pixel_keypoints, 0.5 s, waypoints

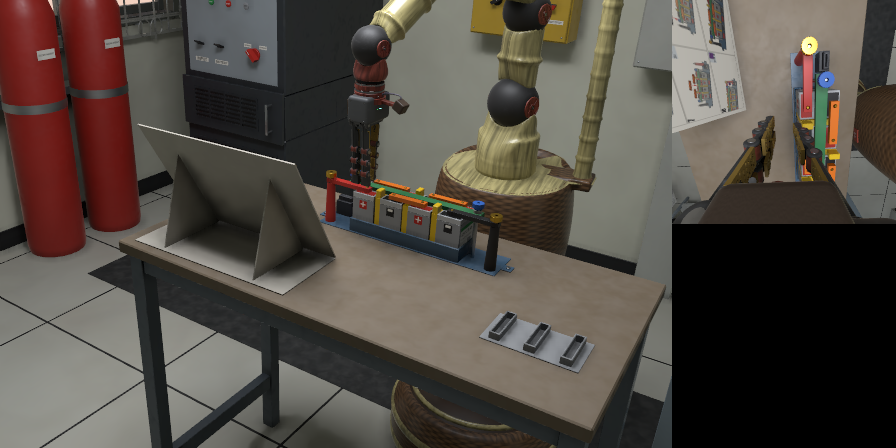R 67 -112 1536, -2 91 42, 58 -33 75, 29. Base. Camera 713, 2 -91 -42

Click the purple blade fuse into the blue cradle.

R450337551442416553458408548 B500500500
